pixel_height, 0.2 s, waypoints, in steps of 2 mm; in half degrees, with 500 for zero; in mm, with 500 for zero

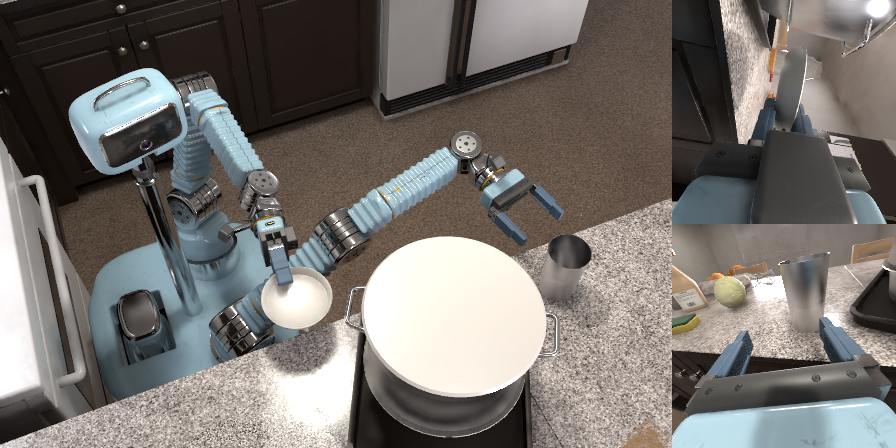R 374 1245 903, 60 11 -79, -80 1 -60, 94. L -130 1209 752, 28 4 -96, 2 -100 -4, 27. Camera 2223, -2 81 59, 100 3 0

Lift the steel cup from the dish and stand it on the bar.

R538224489 L273306494501507500498
